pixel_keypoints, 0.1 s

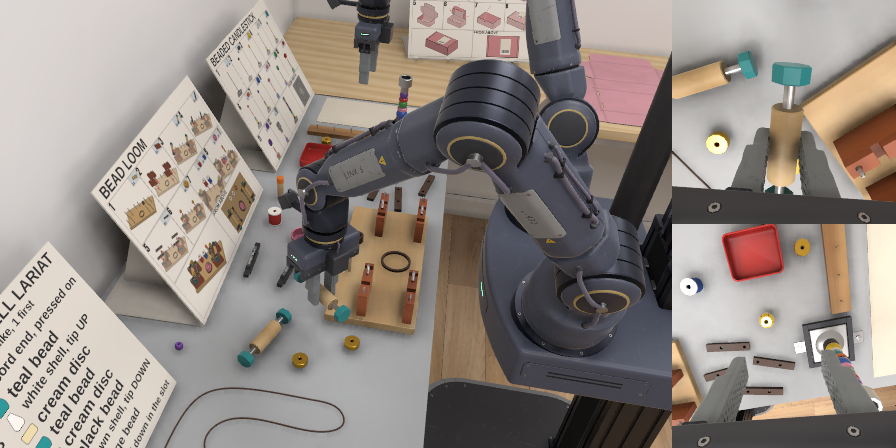R 71 -340 1380, -5 78 62, 29 -58 76, 60. L -24 114 1030, -5 78 62, 78 -36 51, 23. Base. Camera 813, 4 -79 -62

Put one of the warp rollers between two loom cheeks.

R535193500 L524498507522576503516587511 B500500500
